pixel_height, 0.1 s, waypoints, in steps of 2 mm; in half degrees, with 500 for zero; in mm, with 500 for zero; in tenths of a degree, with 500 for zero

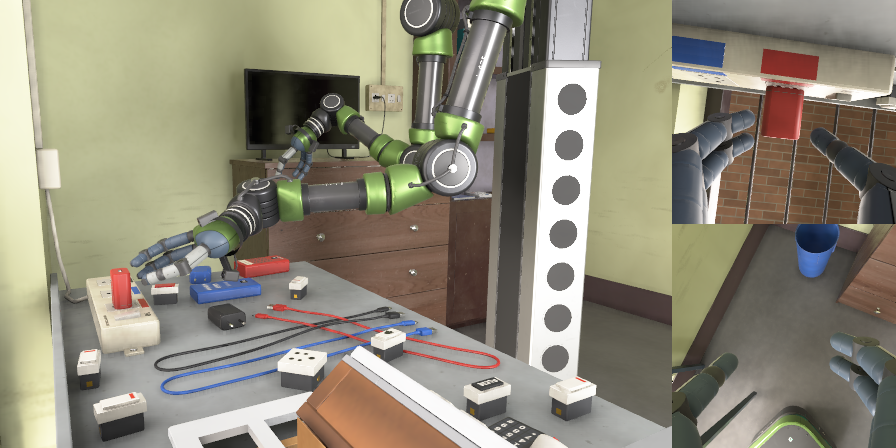R -143 100 1601, -44 87 21, 52 6 85, 82, tips 0 -50 145, 12 49 146, -12 49 146. L -289 198 789, -82 38 -43, 48 4 -88, 49, tips 0 32 145, 12 -34 146, -12 -34 147. Base. Camera 1003, 0 16 99, 100 0 0

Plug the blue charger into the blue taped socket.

R288173452500500500501t500500500i500500500m500500500 L158266406500500500503t500503501i500500500m500500500 B500500500
